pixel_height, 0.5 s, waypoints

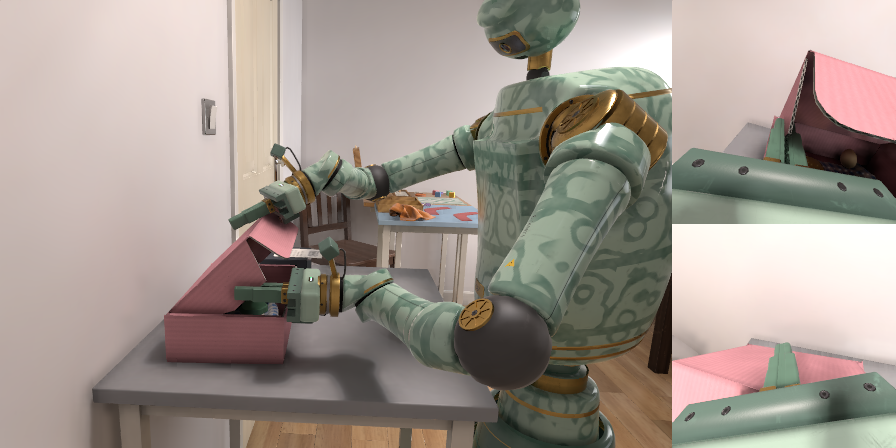R -181 171 850, -83 42 -38, -42 0 91, 0. L -140 252 696, -100 -2 -3, -2 -5 100, 2. Base. Camera 369, 0 20 98, 100 -2 0

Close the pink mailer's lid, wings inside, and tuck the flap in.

R235224192499500500501 L247290117502501498514 B500500500
